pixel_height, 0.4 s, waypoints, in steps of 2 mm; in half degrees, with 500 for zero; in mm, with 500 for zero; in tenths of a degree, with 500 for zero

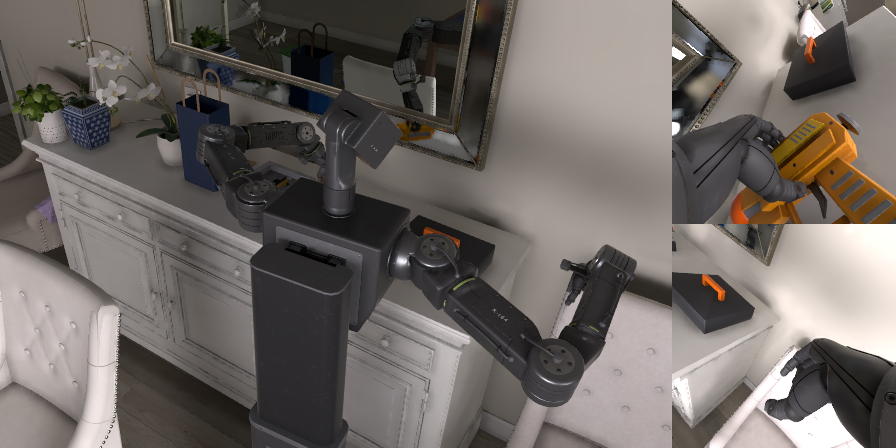R 573 926 1080, -19 98 7, 36 0 93, 22, tips 13 15 105, 13 63 106, 5 36 62, -8 34 55, -18 33 50. L 25 1001 1642, 0 100 0, -100 0 -7, 54, tips 13 -8 104, 17 -74 105, 3 -74 105, -11 -74 102, -23 -70 91. Base. Camera 2078, 2 57 82, 100 -4 0

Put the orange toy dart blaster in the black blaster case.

R569294576500500500499t500500500i500499500m500500500r500500499l501500500 L304168542499439500485t501475496i500515499m500508499r500503500l500500500 B500500500
